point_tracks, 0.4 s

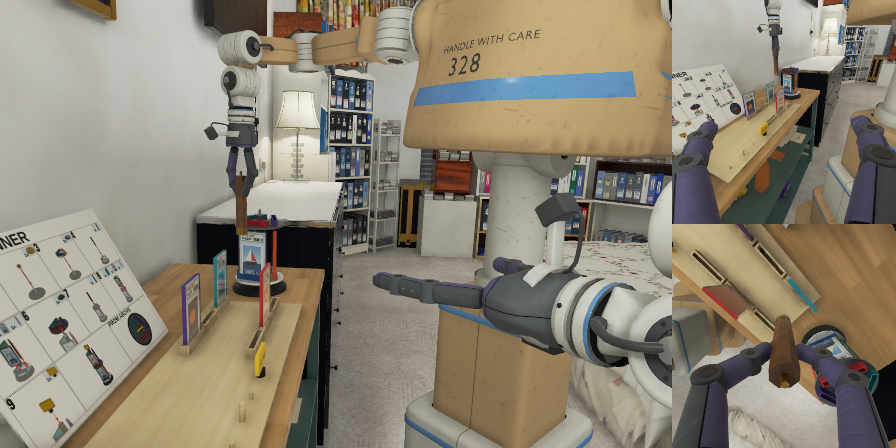R -216 -79 1071, -3 98 18, -66 -15 73, 18, tips 0 -18 145, 0 17 146. L 115 50 476, -42 -11 90, 91 -6 42, 126, tips 0 75 146, 0 -74 147. Base. Camera 1223, 3 -98 -18
0: (240.2, 134.9, 1.050)
1: (244.5, 189.3, 1.057)
2: (236.0, 187.6, 1.085)
3: (0.000, -0.018, 0.145)
4: (0.000, 0.017, 0.146)
10: (546.0, 302.9, 0.368)
11: (502.7, 264.8, 0.507)
12: (386.2, 280.5, 0.446)
13: (0.000, 0.075, 0.146)
14: (0.000, -0.074, 0.147)
base: (0.000, 0.000, 0.000)

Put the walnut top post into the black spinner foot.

0: (241.3, 132.3, 1.065)
1: (243.9, 185.6, 1.078)
2: (238.7, 184.6, 1.095)
3: (0.000, 0.013, 0.128)
4: (0.000, -0.026, 0.117)
10: (545.9, 302.8, 0.368)
11: (502.7, 264.6, 0.507)
12: (386.3, 280.4, 0.446)
